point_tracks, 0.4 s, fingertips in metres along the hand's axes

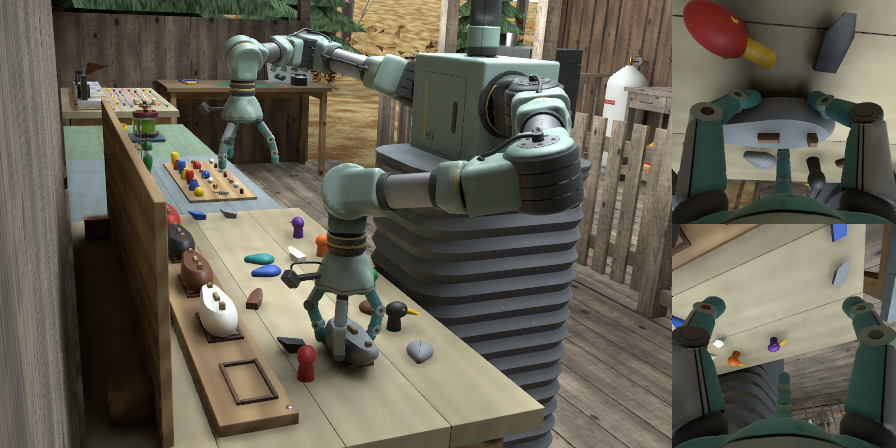R -223 -157 1660, -4 96 28, 48 -23 85, 138, tips 0 -77 147, 67 39 147, -67 39 147. L 9 183 1091, -4 96 28, -82 -19 54, 64, tips 0 39 146, 33 -18 146, -37 -22 147. Base. Camera 507, 4 -96 -28
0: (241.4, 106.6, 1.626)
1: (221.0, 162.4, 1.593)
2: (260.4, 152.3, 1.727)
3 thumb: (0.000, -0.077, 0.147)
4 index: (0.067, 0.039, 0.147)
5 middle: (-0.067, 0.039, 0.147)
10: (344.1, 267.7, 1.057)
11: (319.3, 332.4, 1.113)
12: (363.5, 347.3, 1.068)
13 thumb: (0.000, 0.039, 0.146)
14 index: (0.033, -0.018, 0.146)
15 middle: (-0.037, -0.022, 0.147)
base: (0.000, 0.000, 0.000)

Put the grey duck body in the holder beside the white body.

0: (241.5, 106.6, 1.626)
1: (225.1, 161.3, 1.606)
2: (257.0, 153.2, 1.714)
3 thumb: (0.000, -0.064, 0.146)
4 index: (0.052, 0.030, 0.147)
5 middle: (-0.052, 0.030, 0.147)
10: (338.6, 247.9, 1.038)
11: (316.1, 317.4, 1.085)
12: (357.6, 325.7, 1.060)
13 thumb: (0.000, 0.034, 0.145)
14 index: (0.027, -0.018, 0.145)
15 middle: (-0.029, -0.016, 0.145)
